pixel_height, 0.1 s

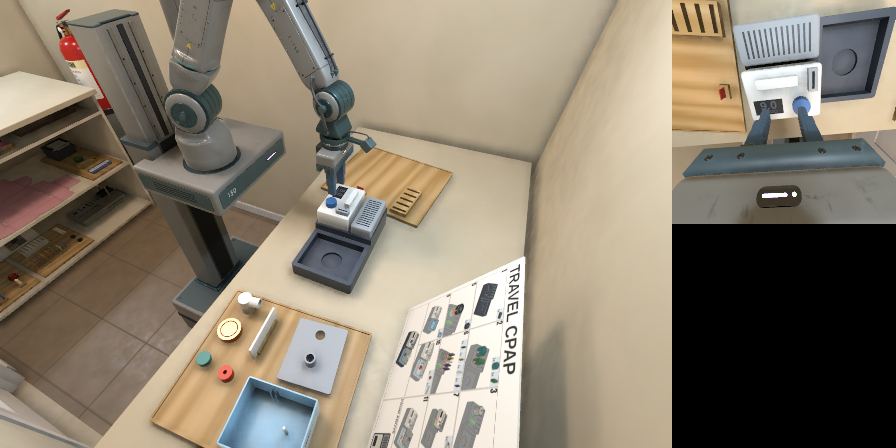R -12 529 668, 0 100 0, -44 0 -90, 39. Base. Camera 679, -2 71 70, 100 2 0

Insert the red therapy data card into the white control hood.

R347173142500507500473 B500500500
